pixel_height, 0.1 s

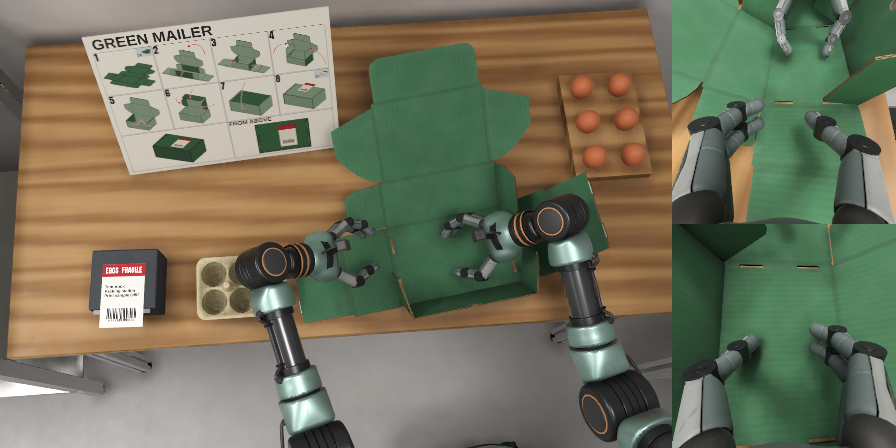R 226 1299 336, -61 79 -5, -20 -10 97, 56, tips 0 -37 145, 12 35 146, -12 36 146. L 57 1266 332, 76 59 28, 24 15 -96, 45, tips 0 32 145, 12 -30 147, -12 -30 147. Base. Camera 1322, 0 96 29, 100 0 0

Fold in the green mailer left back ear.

R455253011502500499502t500498501i500500500m500499500 L354245048496485498501t500499500i500500500m500500500 B500500500
